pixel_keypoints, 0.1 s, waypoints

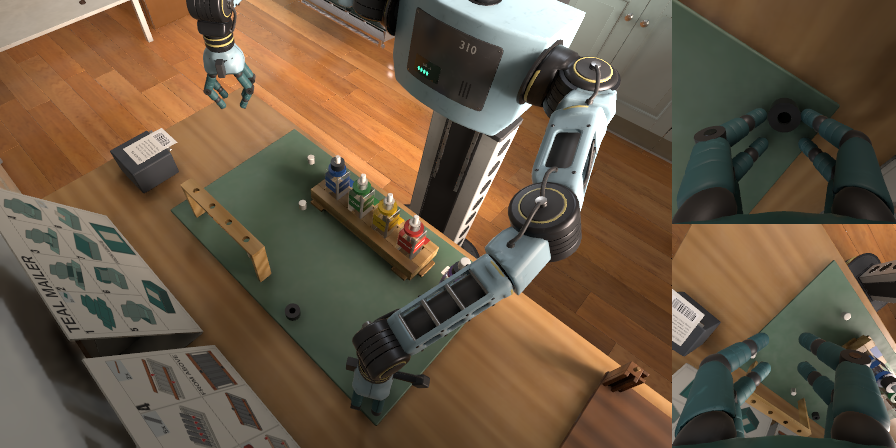R -238 -293 966, 0 57 82, 100 -2 2, 30, tips 19 -23 131, 19 23 131, -19 23 131, -19 -23 131. L 65 310 798, 0 57 82, -25 80 -55, 34, tips 18 25 131, 19 -26 131, -19 -26 131, -19 25 132. Base. Camera 1659, 1 -56 -83

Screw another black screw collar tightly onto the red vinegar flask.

R386241500388311500407310500t500500500i500501500m500500500r500500500 L538713500531755505535723495t500493500i500508500m500508500r500493500 B500500500
